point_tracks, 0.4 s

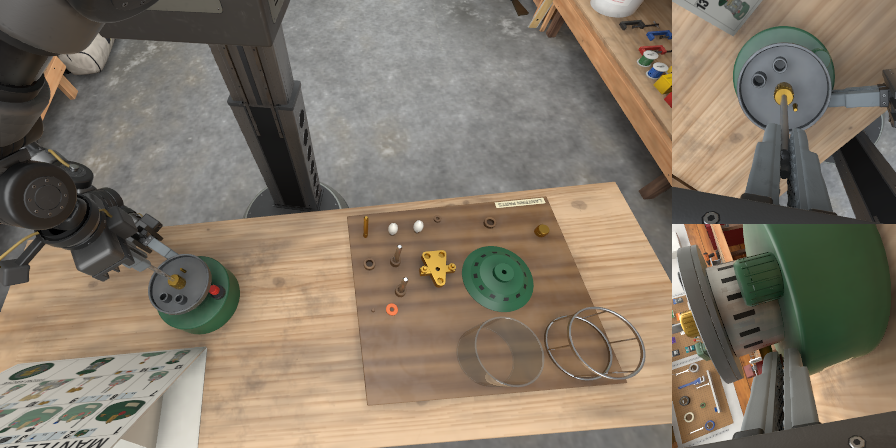R -351 77 715, 83 55 0, -19 29 94, 3. L -320 59 528, 7 44 89, -57 -71 40, 7. Base. Camera 735, -6 -45 -89
0: (130.2, 227.6, 0.715)
1: (174.0, 256.9, 0.704)
2: (176.8, 258.9, 0.725)
10: (81.6, 227.2, 0.421)
11: (135.4, 252.8, 0.534)
12: (140.9, 265.5, 0.523)
base: (0.000, 0.000, 0.000)

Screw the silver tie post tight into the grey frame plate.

0: (130.1, 228.4, 0.717)
1: (173.6, 257.5, 0.705)
2: (176.9, 259.7, 0.730)
10: (80.4, 228.2, 0.421)
11: (140.9, 253.8, 0.532)
12: (133.5, 264.7, 0.525)
